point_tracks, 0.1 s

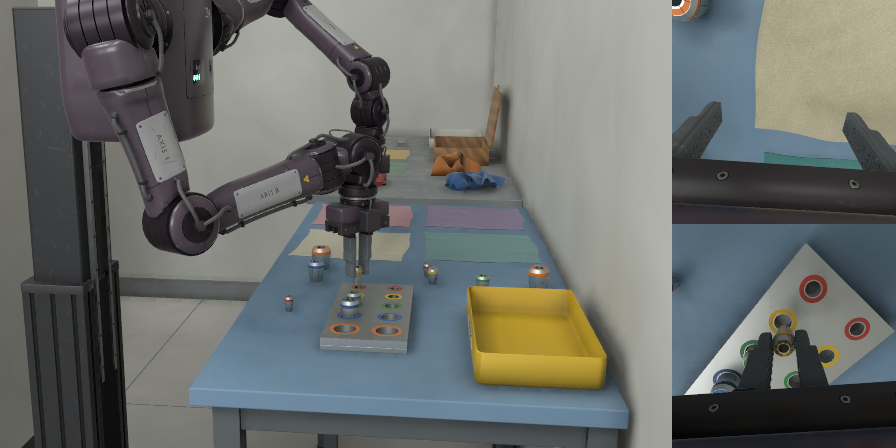R 38 80 1485, 0 97 23, 79 -14 60, 19. L 71 -38 1804, 0 97 23, 12 -23 97, 110. Base. Camera 493, 0 -97 -23
0: (356.8, 202.2, 1.457)
1: (347.8, 269.5, 1.473)
2: (364.7, 265.7, 1.496)
10: (368.2, 150.9, 1.777)
11: (369.7, 199.5, 1.867)
12: (365.0, 211.9, 1.742)
base: (0.000, 0.000, 0.000)

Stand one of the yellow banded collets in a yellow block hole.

0: (356.4, 209.8, 1.461)
1: (349.4, 276.4, 1.480)
2: (362.6, 273.3, 1.498)
10: (368.1, 150.9, 1.776)
11: (369.6, 199.4, 1.867)
12: (365.0, 211.9, 1.741)
